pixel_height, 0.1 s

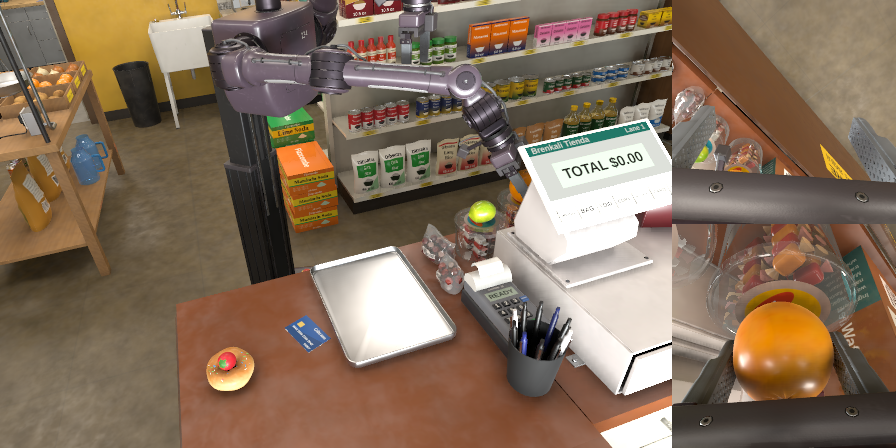R 397 561 942, 53 82 -22, 39 0 92, 71. L 168 328 1167, 0 100 0, 46 0 89, 110. Camera 698, -4 55 83, 100 8 0

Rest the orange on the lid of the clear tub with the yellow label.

R528187136500500500521 L415062371500500500500
